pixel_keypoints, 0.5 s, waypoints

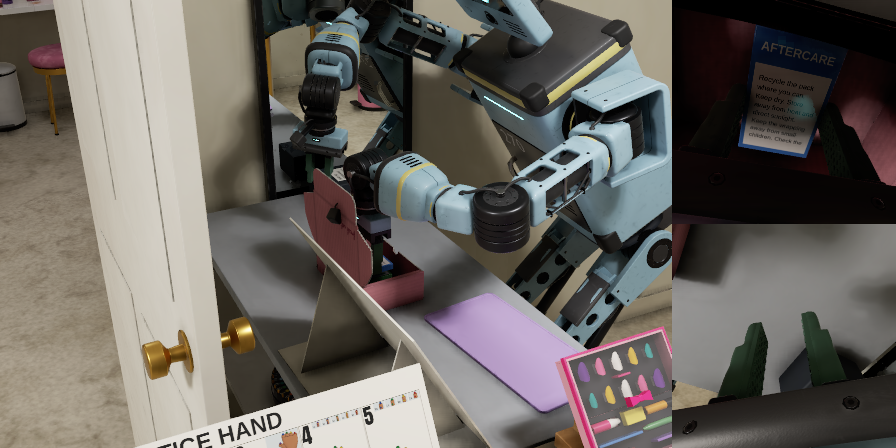R -37 -102 1813, -3 83 55, -94 -21 26, 29. L 67 77 1688, 3 90 44, -44 -38 81, 57. Base. Camera 875, -3 -90 -44

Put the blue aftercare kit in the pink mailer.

R484358500 L530482502522546505541573499 B500500500
